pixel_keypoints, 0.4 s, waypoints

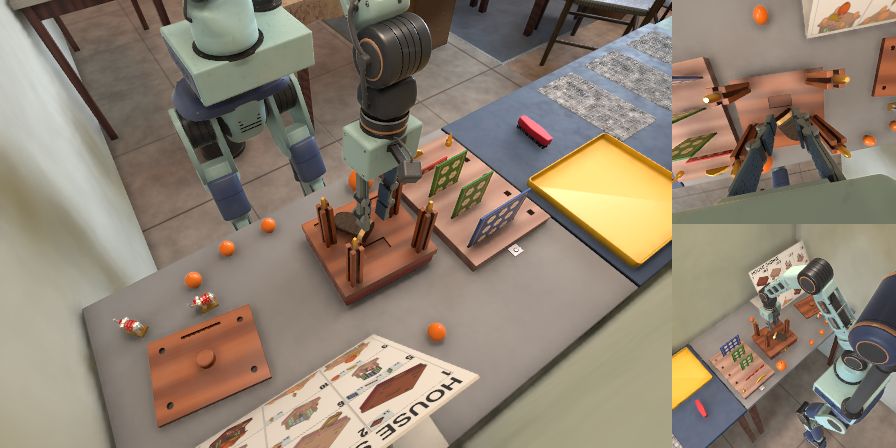R 64 -19 634, 0 63 78, -81 46 -37, 30. Base. Camera 629, -4 -58 -81

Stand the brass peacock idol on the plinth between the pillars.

R531405529537456547511498519
